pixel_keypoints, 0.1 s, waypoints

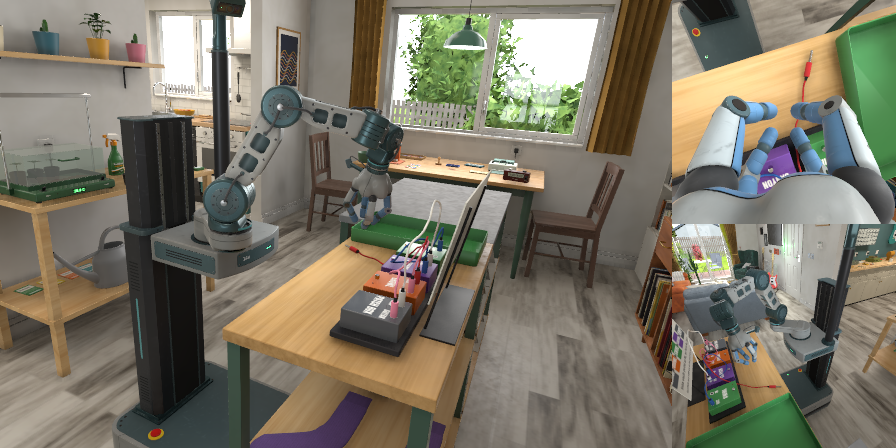R 82 -17 1257, -17 81 56, 99 13 11, 32, tips 0 -25 157, 26 0 157, 0 26 157, -26 0 157. Base. Camera 517, 6 -95 -31

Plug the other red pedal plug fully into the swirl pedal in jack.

R537455542515491552529499551i501500500m500500500r500500500 B500500499
